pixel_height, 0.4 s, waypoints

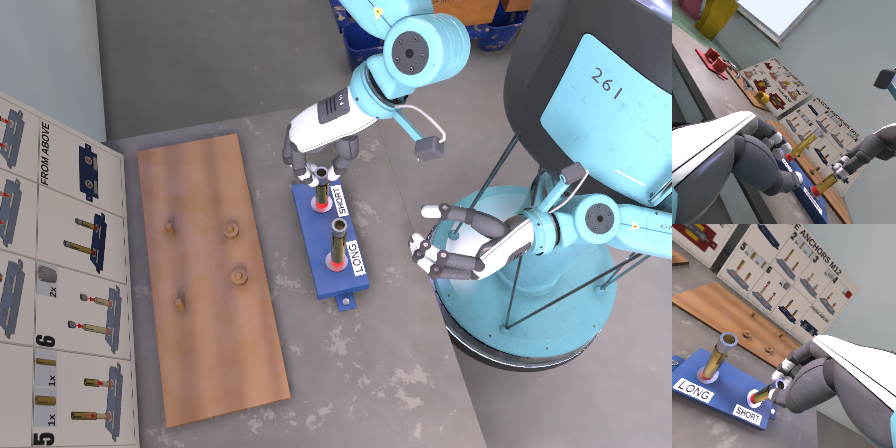R -1 619 388, 0 100 -1, -100 0 -5, 9, tips 15 34 124, 24 58 125, 7 58 125. L 134 659 331, -93 0 38, 38 0 93, 31, tips 15 -24 125, 21 -70 125, 4 -70 125. Base. Camera 720, 2 89 45, 100 -3 0

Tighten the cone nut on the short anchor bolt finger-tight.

R322172101502602499491t502510497i499494498m500496498 L425227062500500500499t500500500i500500500m500501500 B500500500
